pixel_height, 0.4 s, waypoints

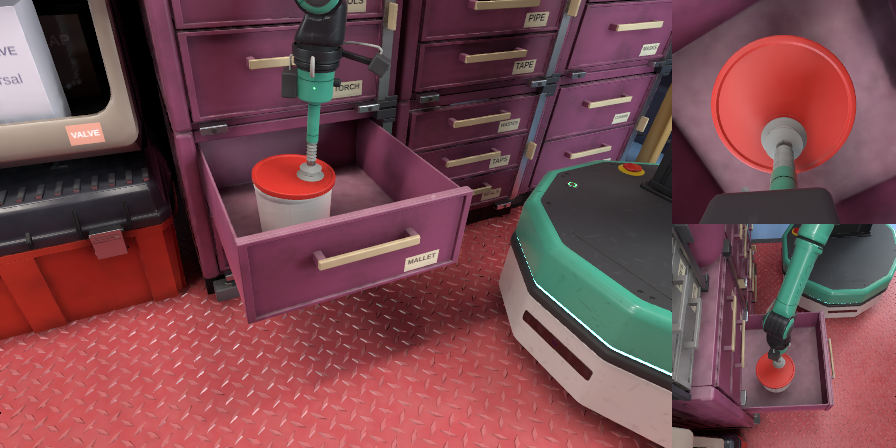R -36 335 618, -7 100 1, 2 -1 100, 0. Camera 440, 1 57 82, 100 -2 0

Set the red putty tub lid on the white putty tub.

R309167119500500498500
